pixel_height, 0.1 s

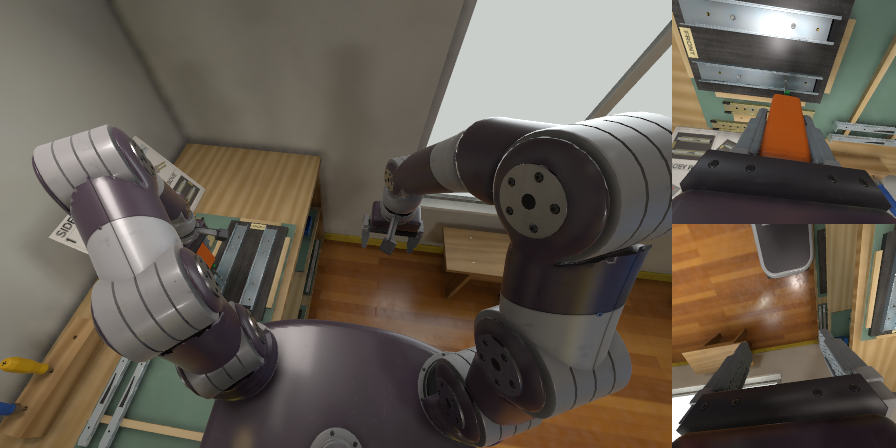R 120 556 319, 0 100 0, -99 0 15, 94. L -377 679 350, -13 99 3, -21 0 -98, 46. Base. Camera 888, 0 83 56, 100 0 0

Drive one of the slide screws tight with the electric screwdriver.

R386242332 L200255202501500501494 B500500500
